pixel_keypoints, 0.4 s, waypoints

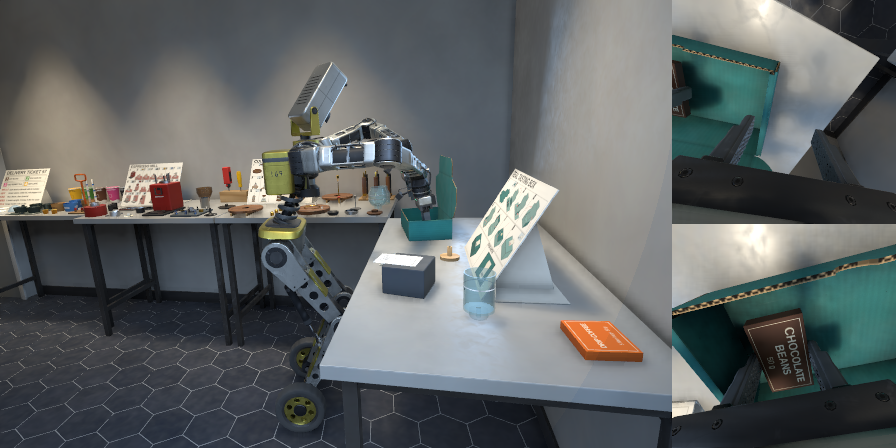R 349 5 1513, 22 95 21, 4 -23 97, 55. L 325 -122 1690, 24 95 22, 4 -24 97, 70. Base. Camera 418, -6 -97 -23

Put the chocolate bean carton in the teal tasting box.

R584465504592514499588505508 L569415499573453500576459500 B500500500
